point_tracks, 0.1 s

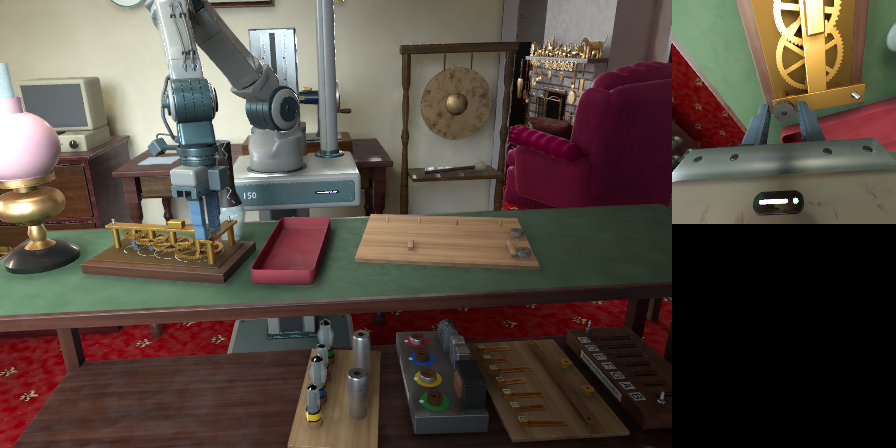R -230 8 903, 3 94 34, 31 -33 89, 34. Base. Camera 398, -3 -94 -33
0: (198.6, 162.0, 0.862)
1: (198.6, 232.9, 0.879)
2: (214.8, 222.6, 0.927)
base: (0.000, 0.000, 0.000)

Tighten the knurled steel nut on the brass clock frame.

0: (198.8, 162.2, 0.862)
1: (202.2, 233.2, 0.878)
2: (211.5, 222.6, 0.928)
